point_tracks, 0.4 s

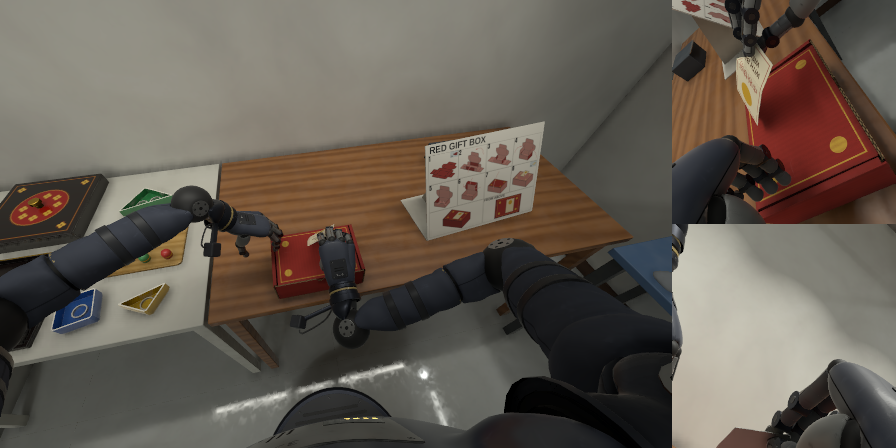R -29 32 641, -18 -42 89, -9 -89 -44, 0, tips 15 42 124, 22 50 125, 4 49 125, -13 46 122, -28 49 109. L -198 67 692, -9 61 78, -92 24 -30, 60, tips 15 -9 124, 21 -84 126, 4 -85 126, -12 -85 122, -27 -87 109. Base. Head -9 52. Camera 1488, 0 -62 -78
0: (331.7, 263.4, 0.534)
1: (323.7, 239.6, 0.646)
2: (322.8, 232.5, 0.637)
3: (0.015, 0.042, 0.124)
4: (0.022, 0.050, 0.125)
5: (0.004, 0.049, 0.125)
6: (-0.013, 0.046, 0.122)
7: (-0.028, 0.049, 0.109)
10: (253.2, 220.2, 0.598)
11: (244.5, 252.6, 0.680)
12: (275.1, 244.5, 0.704)
13: (0.015, -0.009, 0.124)
14: (0.021, -0.084, 0.126)
15: (0.004, -0.085, 0.126)
16: (-0.012, -0.085, 0.122)
17: (-0.027, -0.087, 0.109)
base: (0.000, 0.000, 0.000)
head: (-0.150, 0.901)

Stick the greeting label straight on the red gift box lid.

0: (331.9, 264.9, 0.540)
1: (323.4, 240.9, 0.650)
2: (323.2, 233.7, 0.642)
3: (0.016, 0.053, 0.119)
4: (0.020, 0.042, 0.122)
5: (0.005, 0.045, 0.123)
10: (253.6, 220.1, 0.598)
11: (244.9, 252.5, 0.680)
12: (275.4, 244.5, 0.704)
16: (-0.012, -0.084, 0.122)
17: (-0.027, -0.086, 0.109)
head: (-0.147, 0.901)
